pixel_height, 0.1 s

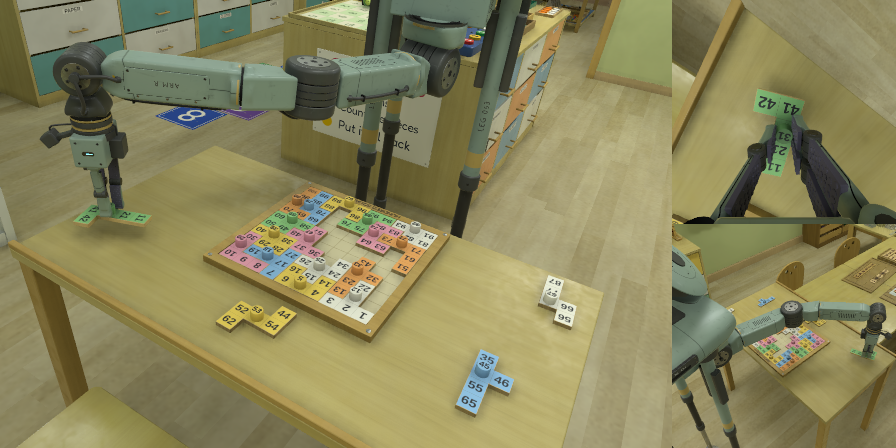R -371 543 818, 0 100 0, -6 0 100, 19. Base. Camera 603, 4 56 83, 100 -8 0

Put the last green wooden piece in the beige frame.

R127202070501518499494 B500500500
